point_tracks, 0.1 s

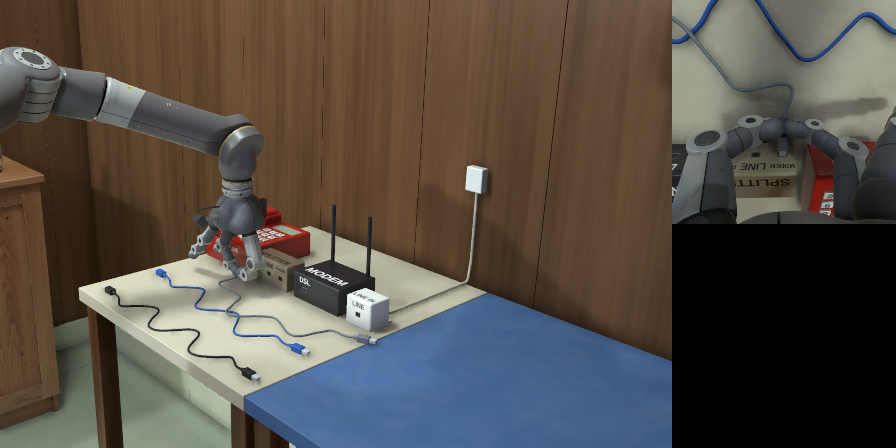R -197 104 1596, -3 94 34, -65 -27 71, 0, tips 0 -12 158, 30 126 155, 0 8 161, -30 126 156. Base. Camera 1409, 3 -95 -31
0: (237.3, 218.4, 1.556)
1: (240.9, 275.7, 1.589)
2: (235.4, 272.5, 1.604)
3: (0.000, -0.012, 0.158)
4: (0.030, 0.126, 0.155)
5: (0.000, 0.008, 0.161)
6: (-0.030, 0.126, 0.156)
base: (0.000, 0.000, 0.000)

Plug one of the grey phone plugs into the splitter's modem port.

0: (238.0, 218.2, 1.558)
1: (241.6, 275.4, 1.591)
2: (235.9, 272.3, 1.605)
3: (0.000, -0.009, 0.156)
4: (0.030, 0.126, 0.156)
5: (0.000, 0.002, 0.157)
6: (-0.030, 0.125, 0.156)
